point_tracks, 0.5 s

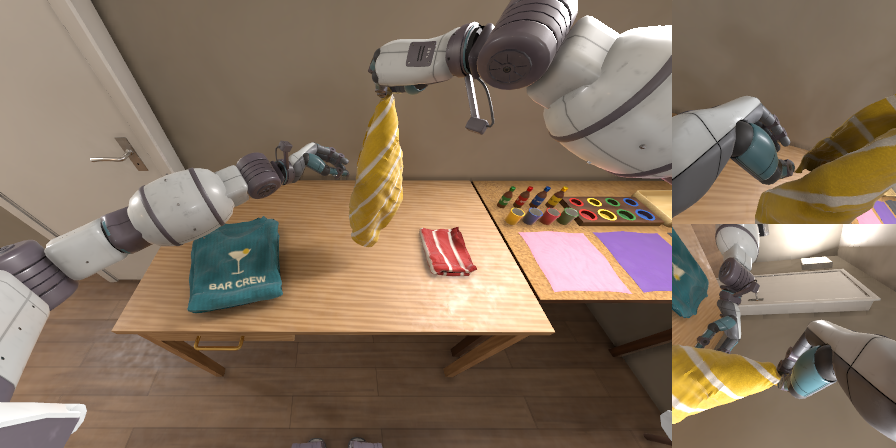R 107 -287 516, -5 -25 97, -98 -20 -10, 0, tips 19 50 153, 31 63 155, 5 60 155. L 18 -166 721, 91 21 35, 8 75 -66, 26, tips 21 -35 153, 30 -81 155, 6 -81 155. Base. Head 0 49. Camera 1546, 0 -66 -75
0: (404.4, 64.9, 0.400)
1: (390.6, 87.5, 0.517)
2: (381.5, 85.1, 0.515)
3: (0.019, 0.050, 0.153)
4: (0.031, 0.063, 0.155)
5: (0.005, 0.060, 0.155)
10: (301.8, 153.8, 0.678)
11: (341.8, 171.3, 0.705)
12: (340.3, 161.9, 0.736)
13: (0.021, -0.035, 0.153)
14: (0.030, -0.081, 0.155)
15: (0.006, -0.081, 0.155)
base: (0.000, 0.000, 0.000)
head: (0.001, 0.848)

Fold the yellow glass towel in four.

0: (404.4, 64.8, 0.400)
1: (390.6, 87.4, 0.517)
2: (381.5, 85.0, 0.515)
3: (0.025, 0.080, 0.140)
4: (0.028, 0.041, 0.146)
5: (0.007, 0.051, 0.149)
10: (303.9, 153.7, 0.681)
11: (343.6, 171.4, 0.708)
12: (342.1, 162.1, 0.738)
13: (0.021, -0.034, 0.153)
14: (0.030, -0.081, 0.154)
